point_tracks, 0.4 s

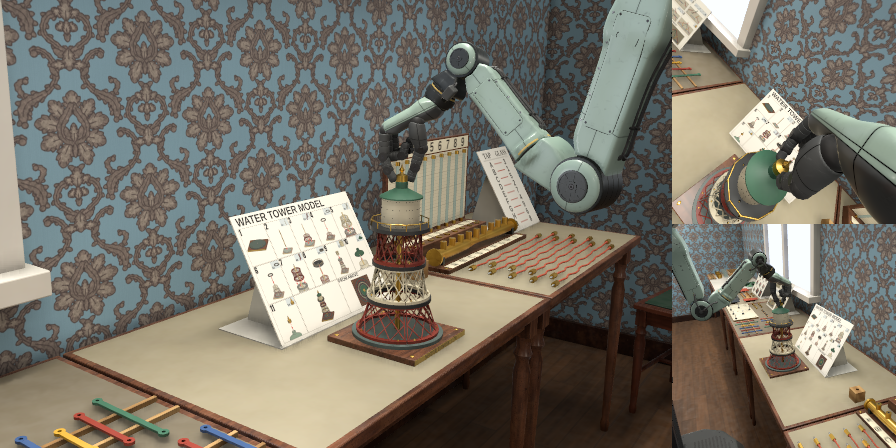R 137 -104 1484, -1 98 22, -93 -9 36, 6, tips 11 38 148, 26 72 150, 8 54 84, -14 50 75. Base. Camera 1348, 1 -98 -22
0: (402.1, 115.1, 1.457)
1: (406.2, 173.5, 1.479)
2: (394.5, 172.7, 1.488)
3: (0.011, 0.038, 0.148)
4: (0.026, 0.072, 0.150)
5: (0.008, 0.054, 0.084)
6: (-0.014, 0.050, 0.075)
base: (0.000, 0.000, 0.000)

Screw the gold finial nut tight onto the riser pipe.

0: (402.4, 114.7, 1.457)
1: (407.9, 173.1, 1.479)
2: (393.5, 172.1, 1.490)
3: (0.021, 0.033, 0.148)
4: (0.021, 0.079, 0.150)
5: (0.008, 0.054, 0.083)
6: (-0.014, 0.050, 0.074)
